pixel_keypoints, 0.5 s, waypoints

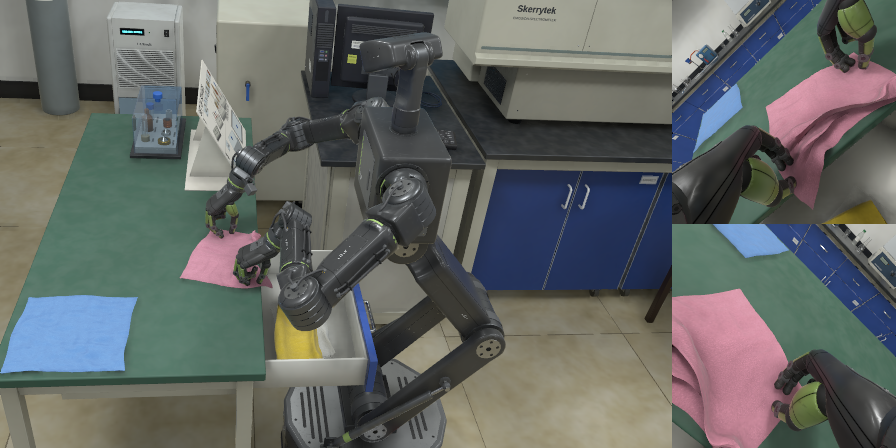R -308 20 1931, 9 81 57, -97 21 -15, 14, tips 15 32 124, 24 61 125, 6 61 125, -10 40 66, -22 39 59. L -212 141 1768, -5 83 56, 100 4 3, 14, tips 15 -32 124, 24 -61 126, 7 -61 126, -10 -40 66, -21 -39 59. Base. Camera 1918, 9 -83 -55

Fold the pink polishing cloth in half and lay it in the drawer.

R381458501397508501382513501t500500500i499501500m500500500r500500500l500500500 L416525501426582501409581500t500500500i500500500m500500500r500500500l500500500 B500500500
